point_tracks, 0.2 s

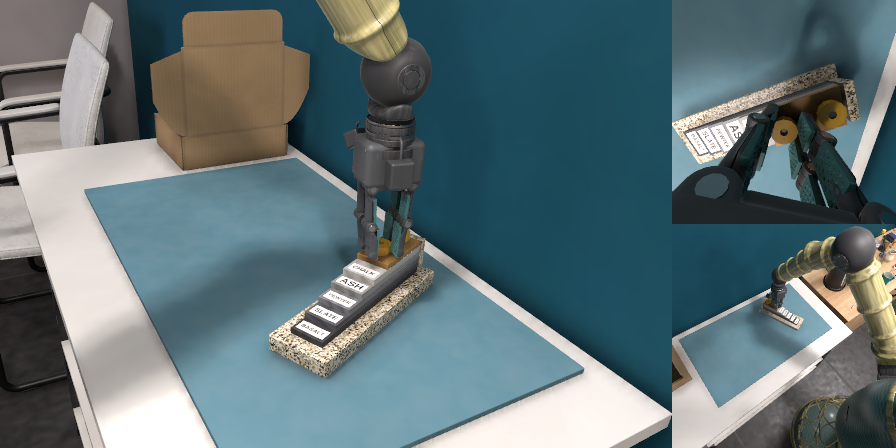R 62 20 868, -5 89 45, 95 -10 30, 25. Base. Camera 515, 5 -89 -45
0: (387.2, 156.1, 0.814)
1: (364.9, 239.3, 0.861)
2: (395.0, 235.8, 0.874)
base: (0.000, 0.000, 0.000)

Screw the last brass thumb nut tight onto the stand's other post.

0: (386.5, 155.1, 0.815)
1: (366.9, 235.5, 0.870)
2: (392.2, 238.5, 0.865)
